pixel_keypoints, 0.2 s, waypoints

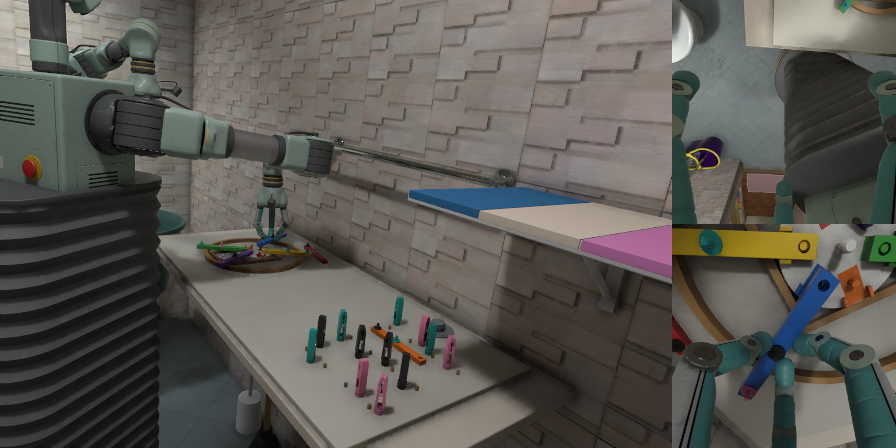R -195 35 1352, -6 97 22, -91 -14 38, 18, tips 0 -20 147, 14 9 146, -13 8 146. L -518 -247 1212, -10 96 25, 93 18 -33, 142, tips 0 82 147, 71 -41 147, -71 -41 147. Base. Camera 1279, 10 -96 -25

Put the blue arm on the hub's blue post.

R436462502438521504431519500t500505498i499497499m502496498 L308292500332367500285356500 B500500500
